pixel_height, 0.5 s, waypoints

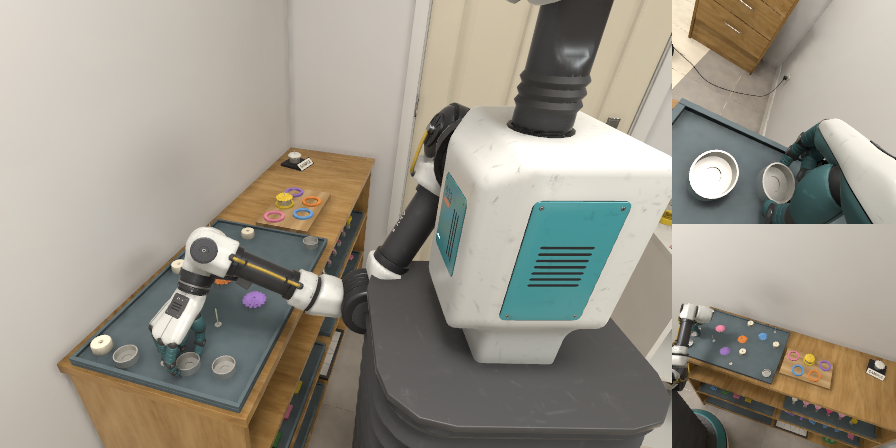R -260 616 495, -1 100 -2, -45 -2 -89, 25, tips 15 19 125, 15 73 125, 6 44 71, -10 41 63, -21 39 57. Base. Camera 650, 2 52 85, 100 -4 0

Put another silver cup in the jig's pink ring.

R193329072500507500496t500503500i500497500m500500500r500500500l500500500 B500500500
